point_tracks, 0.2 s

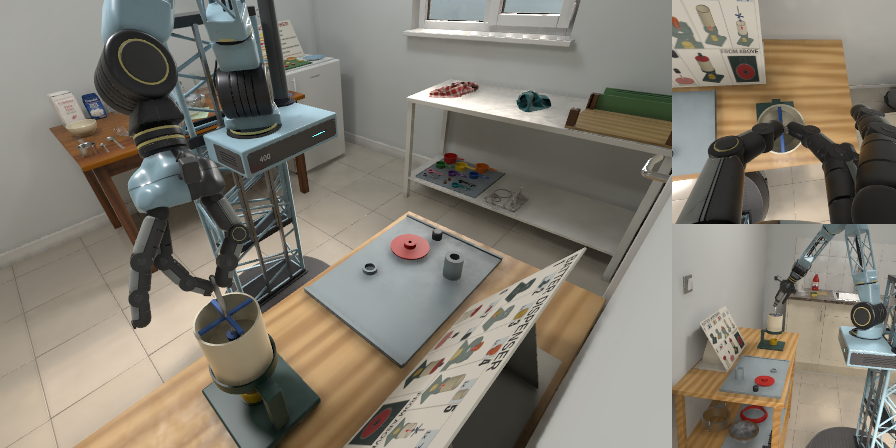R -171 73 481, 30 94 14, -81 33 -49, 2, tips 0 -12 176, 30 95 176, 0 13 178, -30 94 176. Camera 1418, -7 -81 -59
0: (180.2, 193.0, 0.464)
1: (219.7, 272.4, 0.487)
2: (203.9, 278.9, 0.476)
3: (0.000, -0.012, 0.176)
4: (0.030, 0.095, 0.176)
5: (0.000, 0.013, 0.178)
6: (-0.030, 0.094, 0.176)

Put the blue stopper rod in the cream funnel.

0: (184.3, 201.8, 0.473)
1: (221.5, 280.0, 0.494)
2: (207.6, 285.8, 0.485)
3: (0.000, -0.004, 0.172)
5: (0.000, -0.001, 0.171)
6: (-0.030, 0.094, 0.177)
